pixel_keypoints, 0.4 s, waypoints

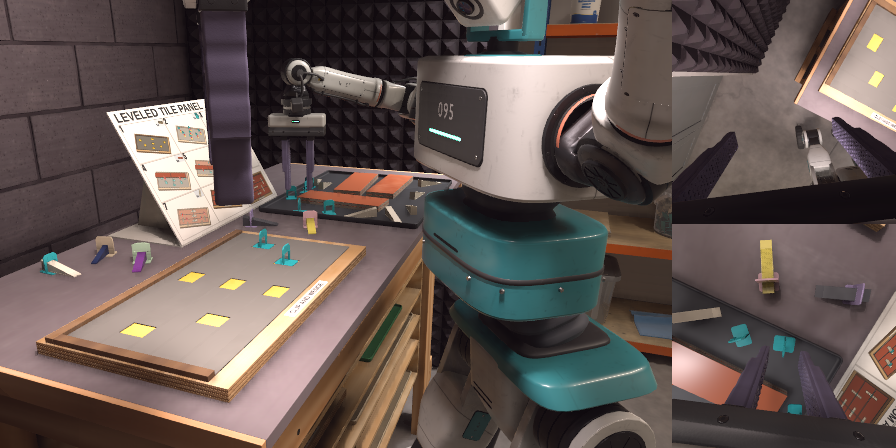R -89 -95 1284, 0 95 30, -100 -2 7, 40. L -84 -45 416, 0 95 31, -25 -30 92, 128. Base. Camera 1277, -1 -95 -31

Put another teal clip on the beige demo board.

R461375503471449503453448503 L380164500 B500500500
